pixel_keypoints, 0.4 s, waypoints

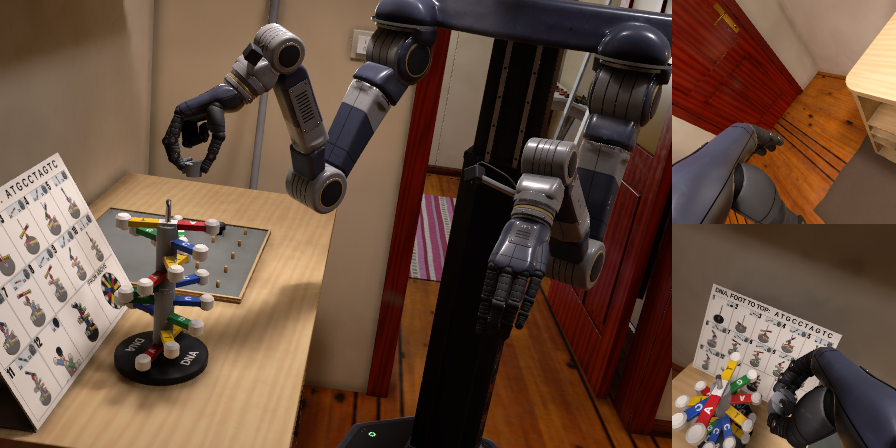R -233 -99 1183, -13 99 -2, -99 -13 -1, 23, tips 15 27 124, 23 63 125, 6 66 125, -10 42 56, -22 41 51. L 232 127 1067, -12 93 35, 41 -28 87, 96, tips 15 12 123, 21 -106 124, 4 -106 125, -13 -107 122, -28 -104 102. Base. Camera 1417, 12 -93 -35

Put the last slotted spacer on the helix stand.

R353310440350427439332423440t502514497i499493498m500493498r500500500l500500501 L674515500665606500648651500 B500500500
